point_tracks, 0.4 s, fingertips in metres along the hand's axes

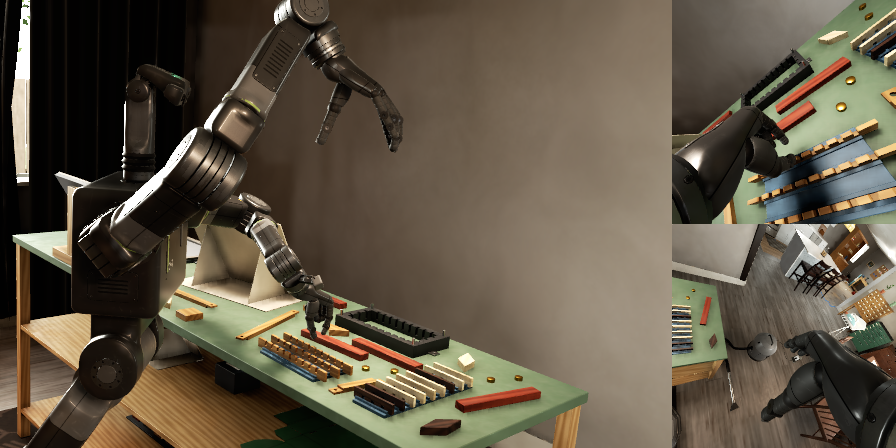R 35 -138 1258, -8 98 19, 100 8 0, 96, tips 15 -12 123, 21 106 124, 4 106 125, -13 107 122, -28 104 102. L -43 272 1929, -1 97 24, -72 15 -68, 8, tips 15 -31 125, 15 -63 126, 6 -44 75, -10 -40 66, -22 -39 60. Base. Camera 1572, 7 -98 -19
0: (362.5, 65.1, 1.235)
1: (321.3, 136.6, 1.258)
2: (391.6, 142.0, 1.259)
3 thumb: (0.015, -0.012, 0.123)
4 index: (0.021, 0.106, 0.124)
5 middle: (0.004, 0.106, 0.125)
6 ring: (-0.013, 0.107, 0.122)
7 little: (-0.028, 0.104, 0.102)
10: (318.3, 285.3, 1.901)
11: (313.8, 332.0, 1.920)
12: (321.9, 329.2, 1.938)
13 thumb: (0.015, -0.031, 0.125)
14 index: (0.015, -0.063, 0.126)
15 middle: (0.006, -0.044, 0.075)
16 ring: (-0.010, -0.040, 0.066)
17 little: (-0.022, -0.039, 0.060)
base: (0.000, 0.000, 0.000)

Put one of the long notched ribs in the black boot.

0: (362.4, 65.1, 1.235)
1: (321.3, 136.6, 1.258)
2: (391.5, 142.0, 1.259)
10: (317.0, 288.3, 1.902)
11: (312.4, 334.7, 1.922)
12: (320.6, 331.9, 1.941)
14 index: (0.016, -0.063, 0.125)
15 middle: (0.005, -0.044, 0.074)
16 ring: (-0.009, -0.040, 0.066)
17 little: (-0.021, -0.039, 0.060)
